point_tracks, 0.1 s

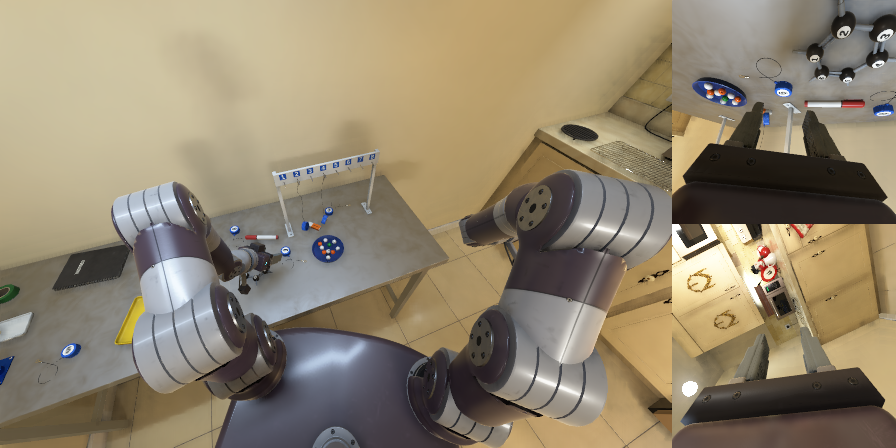R 529 1 564, 96 -6 28, -23 46 86, 46. L -228 105 780, 23 1 97, -93 -29 22, 56. Base. Head 9 51. Camera 774, 0 -63 -78
0: (510.2, 226.5, 0.530)
1: (559.3, 217.2, 0.536)
2: (532.4, 229.2, 0.592)
10: (248.7, 258.3, 0.664)
11: (260.2, 249.8, 0.789)
12: (279.1, 256.7, 0.772)
base: (0.000, 0.000, 0.000)
head: (0.149, 0.893)

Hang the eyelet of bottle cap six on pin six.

0: (510.2, 226.5, 0.530)
1: (559.4, 217.3, 0.536)
2: (532.5, 229.3, 0.592)
10: (249.1, 258.2, 0.664)
11: (260.3, 249.9, 0.789)
12: (279.3, 256.7, 0.772)
base: (0.000, 0.000, -0.001)
head: (0.146, 0.893)
